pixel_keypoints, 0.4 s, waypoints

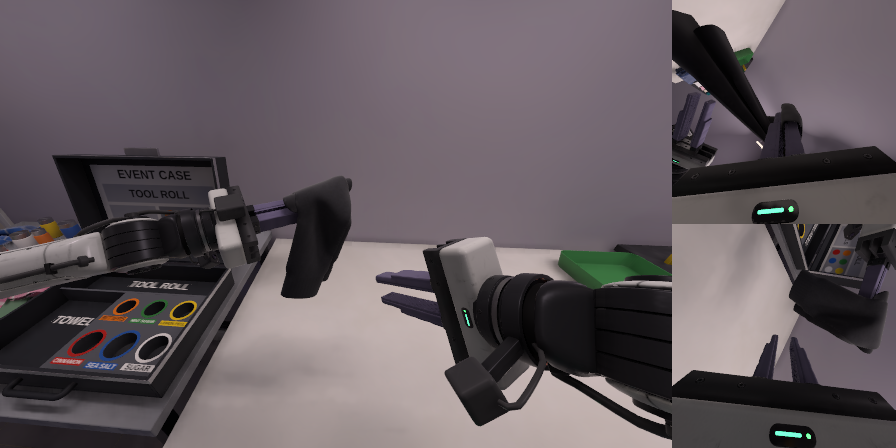R 83 101 354, -38 14 91, -27 -96 3, 22. L -32 -34 401, 88 -24 41, -45 -67 58, 5. Base. Head 12 30. Camera 1393, 0 -87 -50

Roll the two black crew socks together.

L412494499479469500483473496 B500500500
